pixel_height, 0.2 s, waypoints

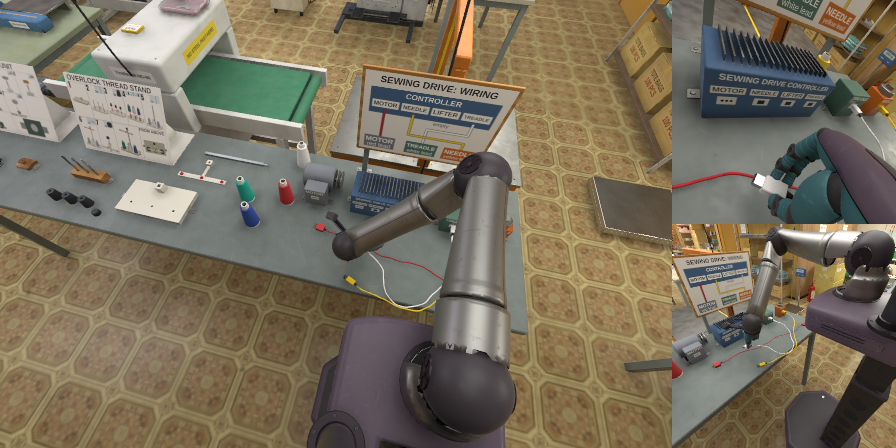R 89 880 438, -11 98 15, 81 0 59, 12, tips 15 32 124, 24 59 126, 7 60 125, -10 42 56, -22 41 51. Base. Camera 947, 0 86 50, 100 0 0

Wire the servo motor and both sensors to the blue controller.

R377240071500536499488t503525490i497485494m499489495r500500500l501499501 B500500500
